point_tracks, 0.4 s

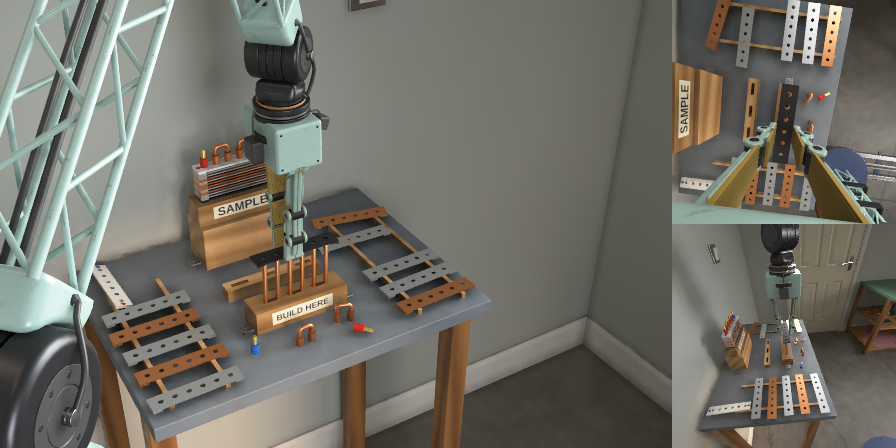R -83 27 1521, 1 84 54, 49 47 -73, 31. Base. Camera 1795, -1 -85 -53
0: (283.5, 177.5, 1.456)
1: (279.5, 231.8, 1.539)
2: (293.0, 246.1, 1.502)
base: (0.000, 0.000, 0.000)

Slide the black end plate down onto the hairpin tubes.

0: (284.0, 195.8, 1.474)
1: (281.4, 249.3, 1.555)
2: (292.4, 261.4, 1.524)
